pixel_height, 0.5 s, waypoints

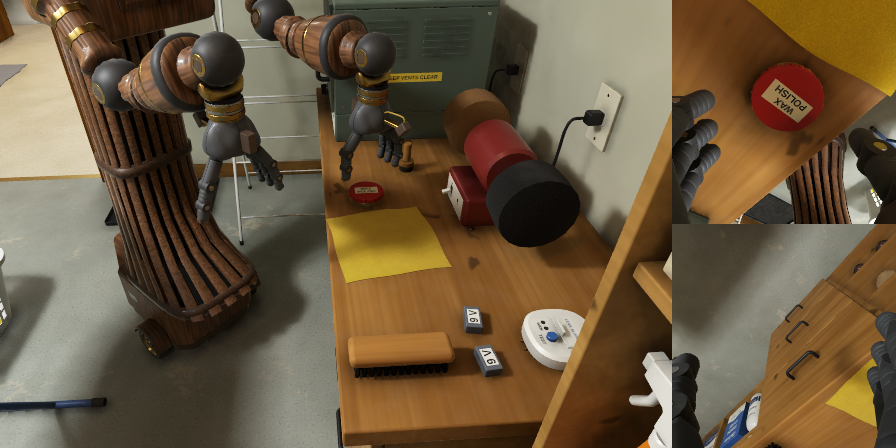R -174 463 721, 0 100 0, 66 0 75, 126, tips 0 -75 145, 23 74 147, 0 74 147, -23 74 147. L 62 516 916, -3 100 4, -78 0 -62, 99, tips 0 59 145, 23 -58 146, 0 -58 146, -23 -58 146. Camera 600, -1 59 81, 100 1 0

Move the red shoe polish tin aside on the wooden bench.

R237194137 L366189022500500501501t500500500i500500500m500500500r500500500
